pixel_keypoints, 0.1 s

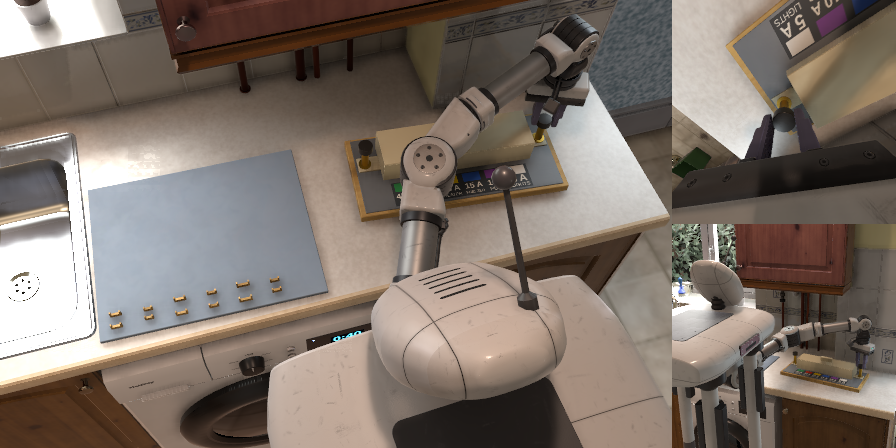R 424 -213 1466, 2 51 86, -99 -12 9, 28. Base. Camera 1252, -1 -51 -86

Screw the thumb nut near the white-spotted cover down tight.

R721282500720335505692348496 B500500500
